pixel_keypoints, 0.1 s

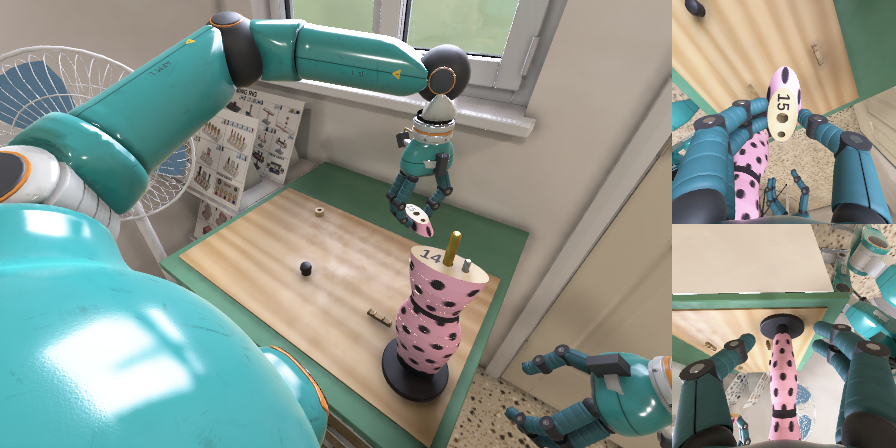R 265 232 413, -46 45 77, -56 52 -64, 64, tips 0 -41 145, 12 40 147, -12 40 147. L 150 -20 556, 2 78 62, 94 -23 26, 29, tips 0 22 145, 12 -24 146, -12 -24 146. Base. Camera 564, -1 -78 -63

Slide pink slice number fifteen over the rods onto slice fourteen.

R796746499695710502686795495m500500500 L601361374595462392580471389t500476489i500519494m500519494 B500500500
